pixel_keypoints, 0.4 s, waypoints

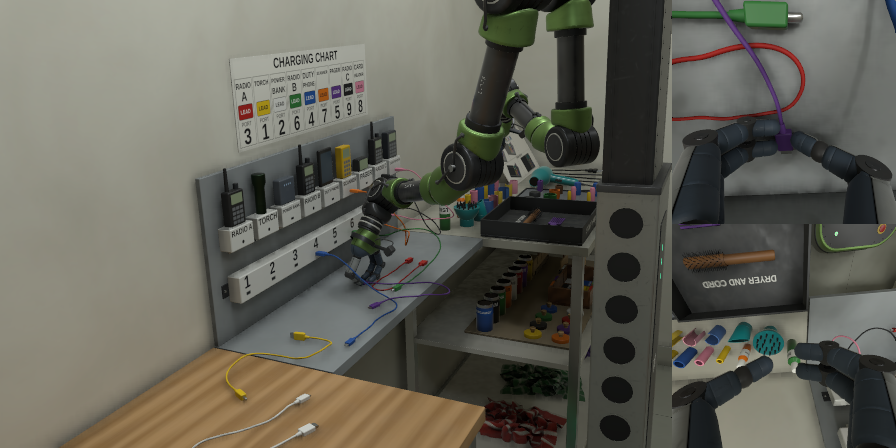R 477 -185 2117, -14 92 37, -48 26 -83, 21, tips 0 -19 129, 12 19 131, -12 19 131. L 72 154 1798, -2 93 37, -68 26 -69, 11, tips 0 15 130, 12 -12 131, -12 -13 131. Base. Camera 646, -6 -96 -27

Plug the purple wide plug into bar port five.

R663352500656407502651410498t500500500i500500500m500500500 L529524500524589502530585498t500487492i500510495m500510494 B500499500
